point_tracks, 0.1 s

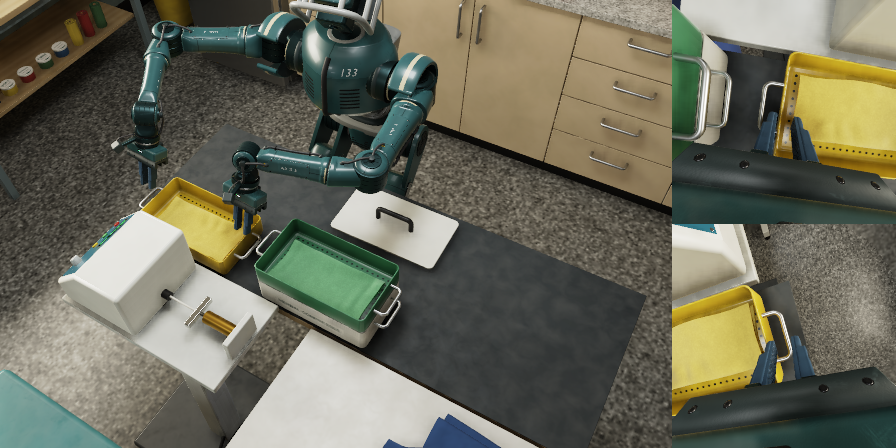R -524 -117 1845, -13 82 56, -81 -41 42, 21. L -243 8 1721, -13 82 55, -81 -41 42, 21. Base. Camera 1420, -6 -63 -77
0: (146.0, 142.9, 1.778)
1: (152.5, 184.0, 1.837)
2: (142.2, 178.3, 1.854)
10: (244.1, 186.8, 1.655)
11: (235.6, 222.9, 1.730)
12: (247.4, 229.4, 1.713)
base: (0.000, 0.000, 0.000)

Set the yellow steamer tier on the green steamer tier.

0: (145.2, 143.2, 1.781)
1: (151.7, 184.2, 1.839)
2: (140.9, 178.9, 1.854)
10: (244.3, 187.4, 1.654)
11: (235.4, 223.8, 1.727)
12: (247.9, 229.9, 1.712)
